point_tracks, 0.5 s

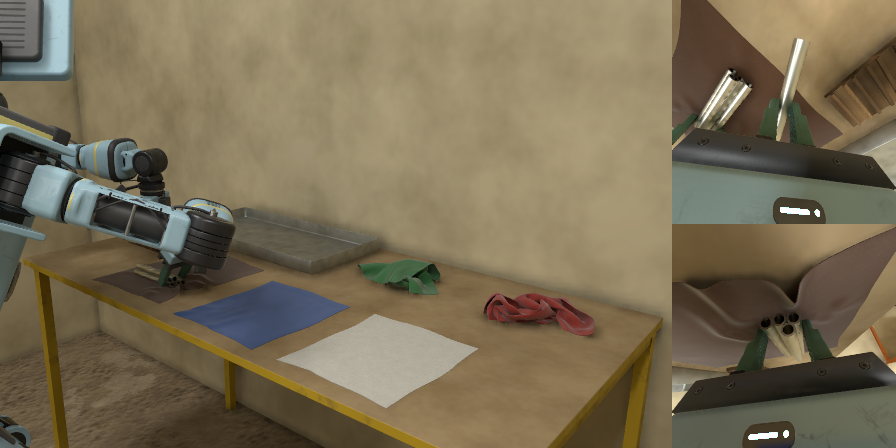R -413 136 1603, -44 69 57, -65 19 -74, 49. L -497 37 1743, -1 97 25, 19 -24 95, 16. Base. Camera 1366, 1 -97 -26
0: (186.2, 244.8, 1.534)
1: (182.9, 273.4, 1.628)
2: (160.0, 280.3, 1.577)
10: (151.4, 193.5, 1.714)
11: (157.3, 234.6, 1.760)
12: (151.3, 238.0, 1.726)
base: (0.000, 0.000, 0.000)

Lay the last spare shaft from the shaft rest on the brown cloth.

0: (186.3, 244.9, 1.534)
1: (182.8, 273.6, 1.628)
2: (160.3, 280.4, 1.578)
10: (155.1, 199.7, 1.638)
11: (162.1, 243.1, 1.679)
12: (154.2, 245.6, 1.656)
